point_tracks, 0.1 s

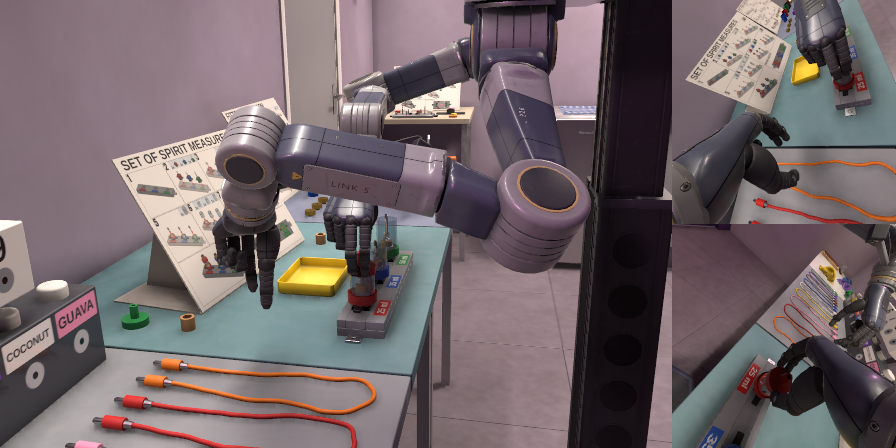R 42 62 998, 3 96 28, -20 28 -94, 36, tips 14 21 124, 24 72 126, 6 72 125, -10 43 56, -22 41 51. L -97 86 831, 4 96 28, 27 26 -93, 46, tips 15 -16 124, 24 -77 125, 6 -77 125, -10 -40 66, -22 -39 60. Base. Camera 447, -4 -96 -28
0: (359.6, 188.2, 0.964)
1: (364.0, 255.8, 1.024)
2: (358.3, 267.8, 0.972)
3: (0.014, 0.021, 0.124)
4: (0.024, 0.072, 0.126)
5: (0.006, 0.072, 0.125)
6: (-0.010, 0.043, 0.056)
7: (-0.022, 0.041, 0.051)
10: (255.1, 200.3, 0.798)
11: (265.8, 297.2, 0.801)
12: (257.7, 279.5, 0.862)
13: (0.015, -0.016, 0.124)
14: (0.024, -0.077, 0.125)
15: (0.006, -0.077, 0.125)
16: (-0.010, -0.040, 0.066)
17: (-0.022, -0.039, 0.060)
base: (0.000, 0.000, 0.000)

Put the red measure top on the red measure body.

0: (360.2, 188.5, 0.964)
1: (367.4, 257.8, 1.016)
2: (356.2, 266.2, 0.981)
3: (0.017, 0.038, 0.121)
4: (0.022, 0.062, 0.124)
5: (0.006, 0.063, 0.122)
7: (-0.021, 0.041, 0.051)
10: (255.0, 200.2, 0.798)
11: (265.6, 297.2, 0.801)
12: (257.6, 279.5, 0.862)
14: (0.024, -0.078, 0.125)
16: (-0.010, -0.040, 0.065)
17: (-0.021, -0.039, 0.060)
